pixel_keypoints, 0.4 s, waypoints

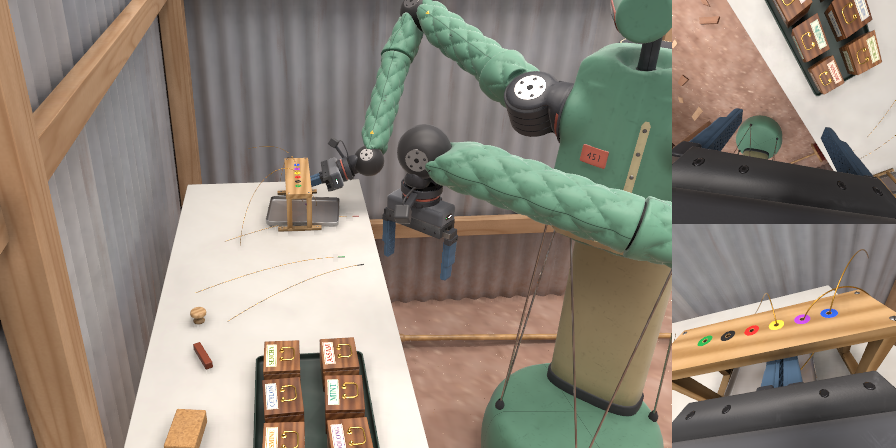R -102 -111 1976, -94 33 10, -8 -49 87, 2. L 143 64 1218, 0 87 49, -76 -32 56, 110. Camera 1740, 0 -87 -49

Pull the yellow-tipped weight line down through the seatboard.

R502423502464450506465447502 L583462500550534500610571500
